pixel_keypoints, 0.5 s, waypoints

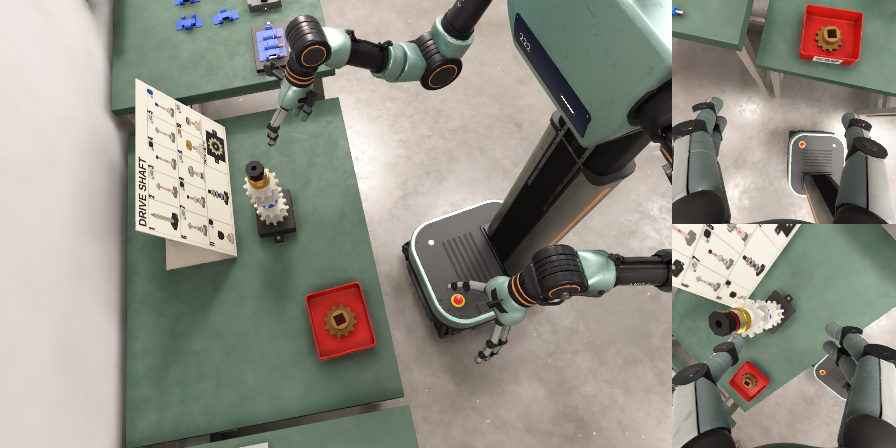R -110 -220 1042, -25 48 84, 54 -66 53, 89, tips 0 -54 146, 12 52 147, -12 53 147. L 266 195 933, -41 50 76, -32 -86 39, 126, tips 0 75 145, 12 -74 147, -12 -74 147. Base. Camera 1155, -7 -39 -92

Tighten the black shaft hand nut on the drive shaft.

R477279512447356501475320511t500499500i500500501m500500500 L671609501 B500500500
